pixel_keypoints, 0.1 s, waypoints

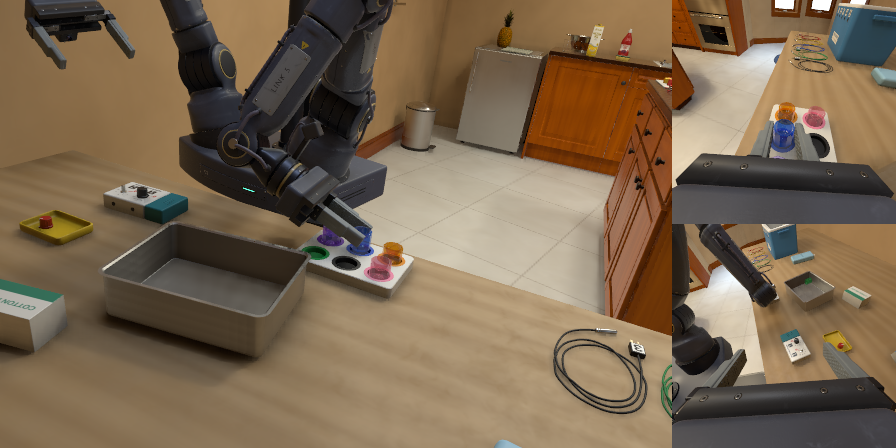R -402 -283 860, 61 77 -16, -63 36 -68, 110. L 35 13 781, 80 60 -7, -35 36 -87, 29. Camera 1202, 11 -90 -42

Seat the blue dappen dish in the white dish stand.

R223171500296239500222255500 L460444502517522506526506499
